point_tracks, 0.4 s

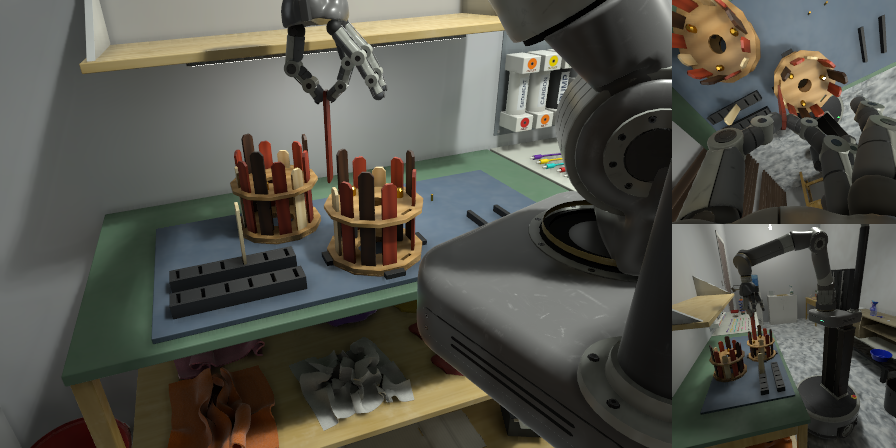R -19 -239 856, 13 89 44, 97 -2 -25, 0, tips 0 -13 175, 30 95 176, 0 10 177, -30 98 175. Base. Camera 521, -6 -89 -46
0: (314.5, 16.9, 0.803)
1: (319.1, 89.7, 0.859)
2: (330.1, 88.7, 0.854)
3: (0.000, -0.013, 0.175)
4: (0.030, 0.095, 0.176)
5: (0.000, 0.010, 0.177)
6: (-0.030, 0.098, 0.175)
base: (0.000, 0.000, 0.000)

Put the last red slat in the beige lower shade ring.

0: (318.5, 35.5, 0.819)
1: (323.1, 105.7, 0.875)
2: (333.7, 104.8, 0.870)
3: (0.000, -0.002, 0.170)
5: (0.000, -0.008, 0.169)
6: (-0.030, 0.098, 0.176)
